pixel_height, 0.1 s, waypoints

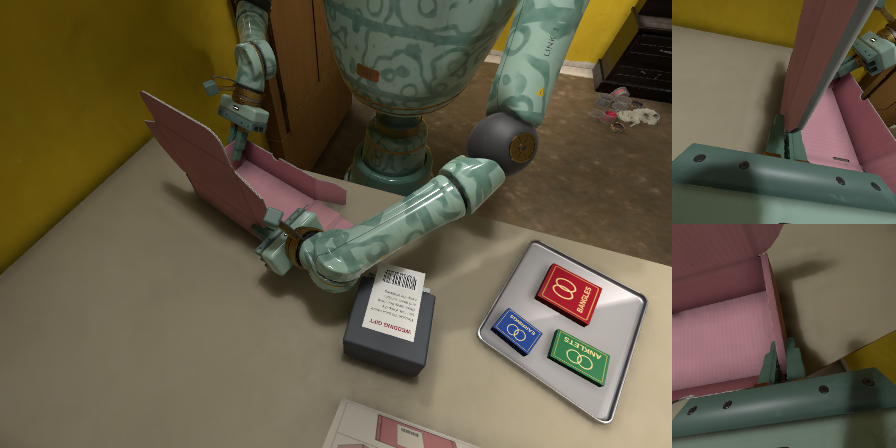R -260 504 581, -37 80 -47, -79 0 62, 8. L -162 489 353, -72 39 58, 62 -2 79, 3. Base. Camera 546, -3 81 59, 100 3 0

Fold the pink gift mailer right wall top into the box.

R235155036503500500498 L259226057502501496497 B500500500
